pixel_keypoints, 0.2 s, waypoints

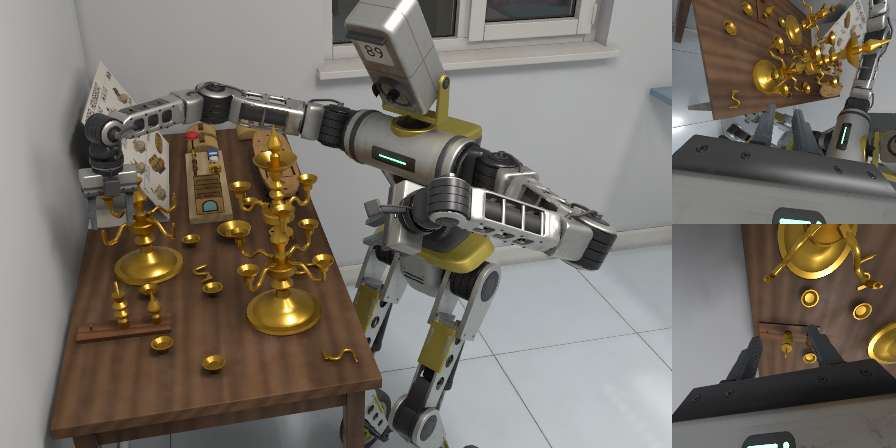R -490 -7 1518, -7 89 45, 89 -15 43, 64. L 63 13 1202, -50 22 84, 15 -93 34, 24. Base. Camera 1743, -1 -87 -50

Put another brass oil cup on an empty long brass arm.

R294464476278546474318538471 L576485500537492500534528500 B500500500
